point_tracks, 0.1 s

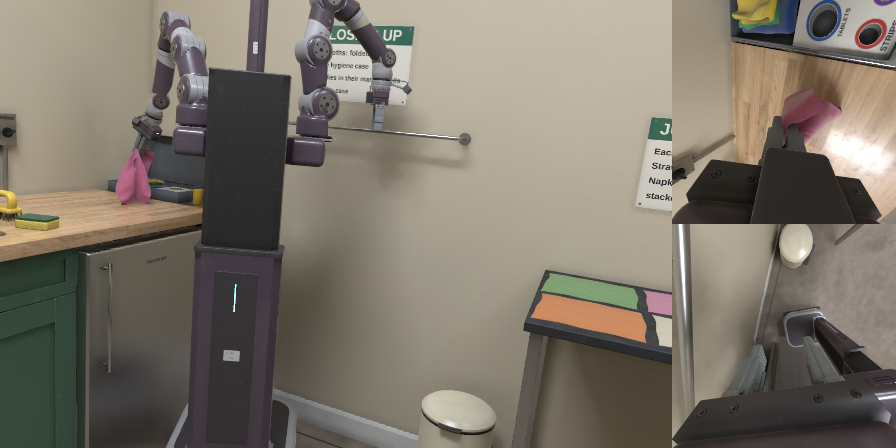R 138 -324 1827, -9 98 18, 3 18 -98, 54. L -745 -275 2051, -49 80 35, 76 59 -29, 9. Base. Camera 1270, 9 -98 -18
0: (379.7, 89.9, 1.805)
1: (374.9, 126.4, 1.863)
2: (377.2, 126.6, 1.790)
10: (149.2, 122.5, 2.009)
11: (139.8, 152.1, 2.047)
12: (134.9, 148.0, 2.055)
base: (0.000, 0.000, 0.000)

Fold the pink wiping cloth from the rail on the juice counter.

0: (379.8, 89.9, 1.805)
1: (375.0, 126.4, 1.862)
2: (377.3, 126.5, 1.790)
10: (143.8, 122.2, 1.986)
11: (133.7, 151.8, 2.022)
12: (129.2, 148.2, 2.029)
base: (0.006, 0.000, -0.031)
